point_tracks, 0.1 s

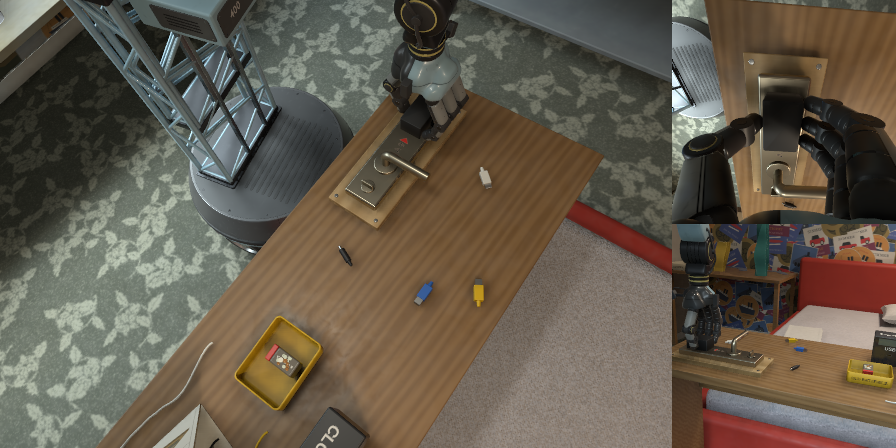R 169 -218 927, 13 39 91, 80 51 -33, 50, tips 0 -40 176, 30 34 178, 0 33 178, -30 33 178. Camera 1626, -13 -39 -91
0: (423.3, 70.5, 0.818)
1: (405.5, 104.7, 0.939)
2: (436.1, 120.1, 0.916)
3: (0.000, -0.040, 0.176)
4: (0.030, 0.034, 0.178)
5: (0.000, 0.033, 0.178)
6: (-0.030, 0.033, 0.178)

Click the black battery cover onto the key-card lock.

0: (423.4, 70.0, 0.817)
1: (404.3, 103.7, 0.939)
2: (437.4, 120.3, 0.914)
3: (0.000, -0.043, 0.176)
4: (0.030, 0.038, 0.178)
5: (0.000, 0.037, 0.178)
6: (-0.030, 0.037, 0.178)
